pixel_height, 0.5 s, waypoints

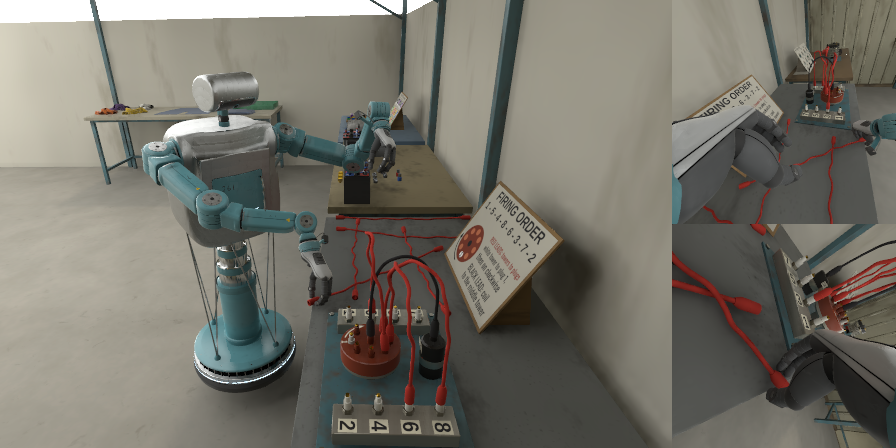R -70 690 1004, -21 97 -15, 57 0 -82, 30, tips 15 25 124, 21 70 125, 4 69 126. L 129 386 1319, -38 87 -31, -63 0 78, 32, tips 15 -23 124, 21 -70 126, 4 -71 125. Base. Camera 699, -1 41 91, 100 2 0

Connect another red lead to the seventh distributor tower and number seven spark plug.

R315297007501500500481t500509500i500490500m500488500 L375167313500500500499t500500500i500500500m500500499 B500500500
